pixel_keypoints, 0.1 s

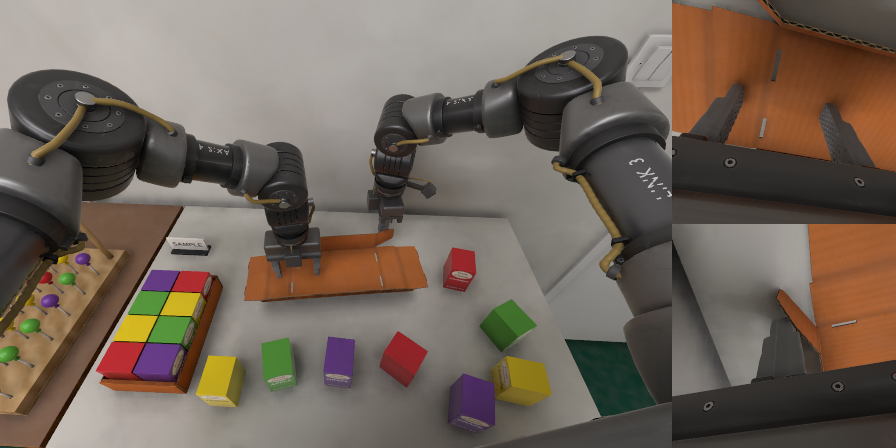R 117 9 739, 0 69 73, 8 73 -68, 0. L -87 107 679, 0 68 73, 100 -6 6, 75. Base. Head -10 47. Camera 583, 0 -68 -73

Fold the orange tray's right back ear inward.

R561462474553510481554523473 L456522516483569515439574514 B500500500
